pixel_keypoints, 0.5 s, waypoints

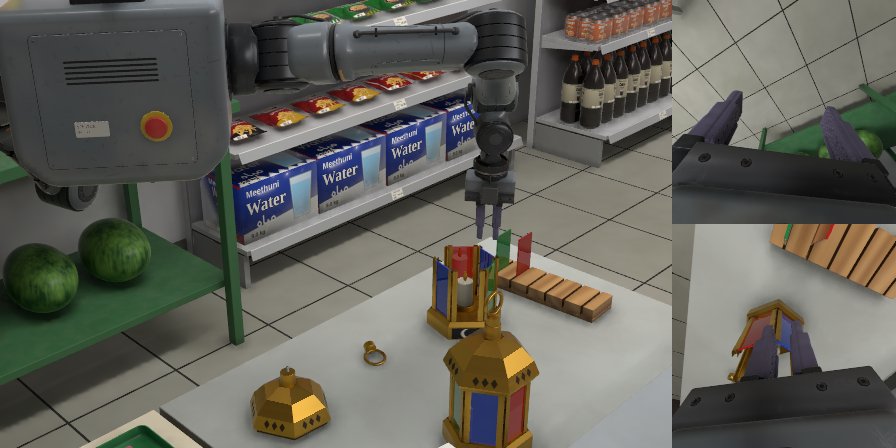R 303 14 1868, 2 90 43, 98 6 -18, 20. L -359 -111 2105, 3 90 43, -100 5 -5, 94. Base. Camera 998, -3 -90 -43

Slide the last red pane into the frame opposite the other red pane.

R692418547680493550696501542 L335350500 B500500500
